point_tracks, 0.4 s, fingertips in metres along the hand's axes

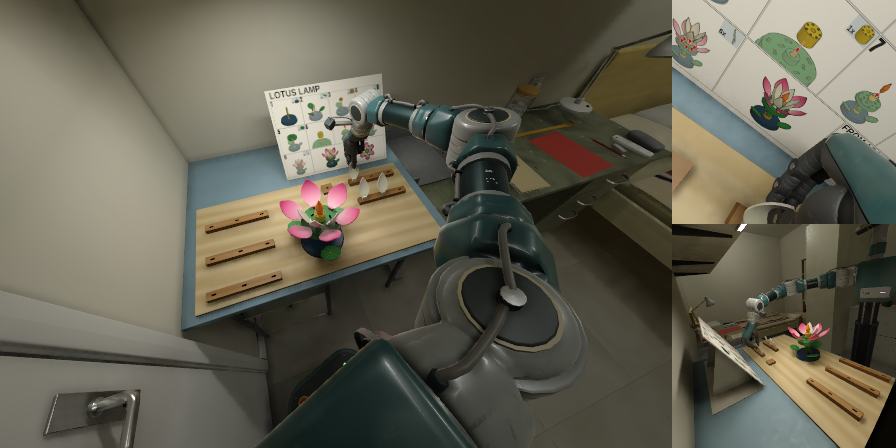R 61 -213 802, 13 80 59, -29 -54 79, 0, tips 15 42 124, 23 53 125, 6 53 126, -10 40 60, -21 40 55. Base. Head -37 55. Camera 621, 0 -57 -82
0: (348.9, 128.4, 0.732)
1: (353.0, 164.4, 0.795)
2: (351.1, 162.6, 0.810)
3 thumb: (0.015, 0.042, 0.124)
4 index: (0.023, 0.053, 0.125)
5 middle: (0.006, 0.053, 0.126)
6 ring: (-0.010, 0.040, 0.060)
7 little: (-0.021, 0.040, 0.055)
base: (0.000, 0.000, 0.000)
head: (-0.653, 0.963)

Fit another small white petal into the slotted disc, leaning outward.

0: (349.0, 125.2, 0.723)
1: (353.1, 161.9, 0.785)
2: (351.2, 160.1, 0.801)
3 thumb: (0.017, 0.057, 0.119)
4 index: (0.022, 0.048, 0.123)
5 middle: (0.006, 0.046, 0.122)
6 ring: (-0.010, 0.041, 0.057)
7 little: (-0.021, 0.040, 0.053)
head: (-0.650, 0.962)
